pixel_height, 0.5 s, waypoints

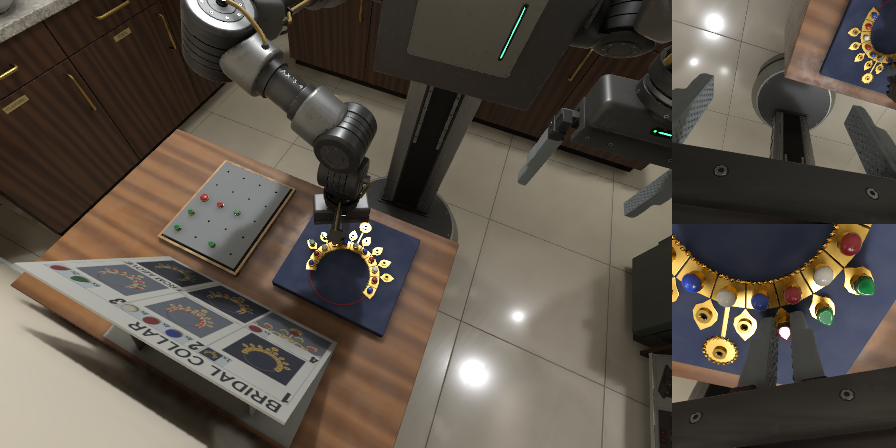R 25 640 368, 0 100 1, -100 0 -8, 12. L 294 297 233, 0 100 0, -93 0 37, 110. Base. Camera 679, 2 85 52, 100 -3 0

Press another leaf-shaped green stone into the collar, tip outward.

R338229048499500501515 L579187382
